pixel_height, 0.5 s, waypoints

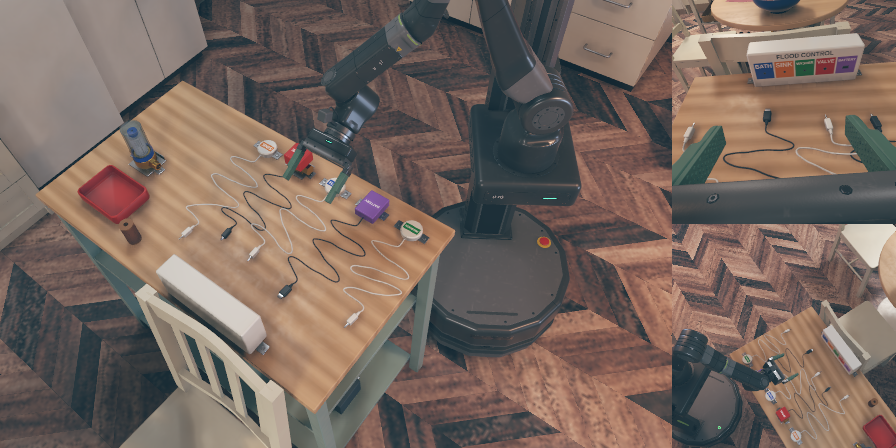R -124 1016 828, -53 45 -71, -80 0 60, 110. Base. Camera 1202, -5 81 58, 100 6 0

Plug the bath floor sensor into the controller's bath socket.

R295196156503499498460 B500500500
